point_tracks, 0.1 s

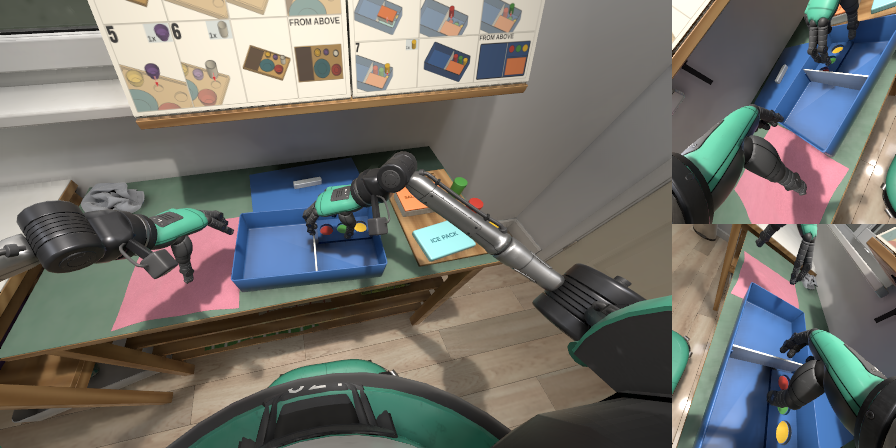R -13 17 558, -5 57 82, -98 -19 7, 65, tips 15 7 125, 24 87 126, 6 87 125, -10 40 66, -22 39 59. L -253 55 480, -1 59 81, -37 75 -55, 96, tips 15 12 123, 21 -106 124, 4 -106 125, -13 -107 122, -28 -104 102. Base. Head -8 49. Camera 567, 1 -59 -81
0: (331.6, 195.8, 0.460)
1: (347.5, 233.8, 0.556)
2: (311.6, 226.8, 0.561)
3: (0.015, 0.007, 0.125)
4: (0.024, 0.087, 0.126)
5: (0.006, 0.087, 0.125)
6: (-0.010, 0.040, 0.066)
7: (-0.022, 0.039, 0.059)
10: (176.8, 213.3, 0.383)
11: (187.3, 276.0, 0.448)
12: (226.0, 228.7, 0.512)
13: (0.015, 0.012, 0.123)
14: (0.021, -0.106, 0.124)
15: (0.004, -0.106, 0.125)
16: (-0.013, -0.107, 0.122)
17: (-0.028, -0.104, 0.102)
base: (0.000, 0.000, 0.000)
head: (-0.140, 0.856)

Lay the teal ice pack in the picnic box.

0: (344.0, 195.2, 0.457)
1: (363.7, 237.9, 0.546)
2: (316.8, 221.9, 0.565)
3: (0.015, -0.010, 0.124)
4: (0.024, 0.103, 0.125)
5: (0.006, 0.104, 0.125)
7: (-0.021, 0.040, 0.059)
10: (176.8, 213.3, 0.383)
11: (187.2, 276.0, 0.448)
12: (226.0, 228.7, 0.512)
head: (-0.142, 0.853)
